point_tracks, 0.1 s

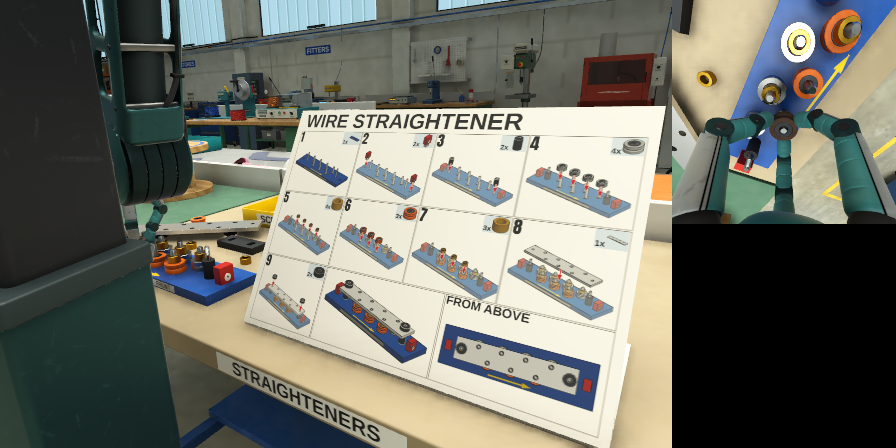R -353 27 818, 4 96 28, -61 25 -75, 28, tips 0 -23 152, 19 11 151, -20 11 152. Base. Camera 295, -5 -96 -28
0: (123.4, 171.1, 0.784)
1: (147.4, 234.8, 0.836)
2: (121.8, 242.3, 0.800)
3: (0.000, -0.023, 0.152)
4: (0.019, 0.011, 0.151)
5: (-0.020, 0.011, 0.152)
base: (0.000, 0.000, 0.000)

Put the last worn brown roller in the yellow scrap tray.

0: (125.9, 147.7, 0.779)
1: (146.5, 214.1, 0.825)
2: (128.6, 218.7, 0.800)
3: (0.000, -0.009, 0.145)
4: (0.003, 0.002, 0.142)
5: (-0.002, 0.001, 0.143)
